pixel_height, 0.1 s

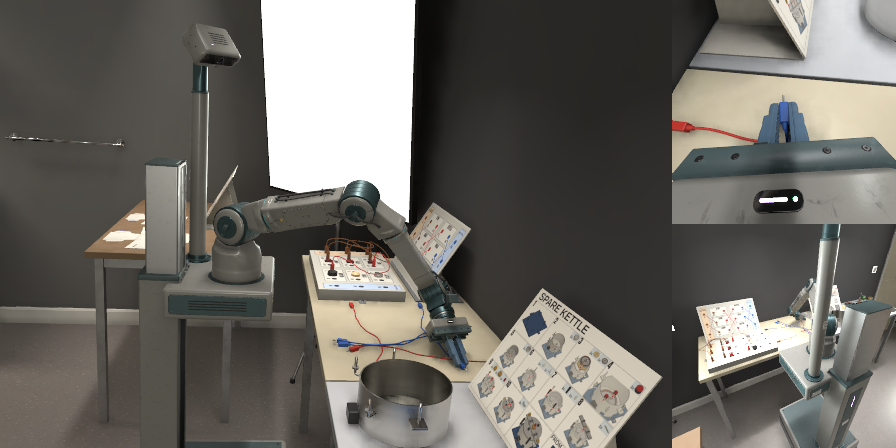R 377 666 1346, 27 59 -76, -94 0 -33, 11. Base. Camera 683, 2 23 97, 100 -7 0

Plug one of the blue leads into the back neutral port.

R459348049504506501489 B500500500
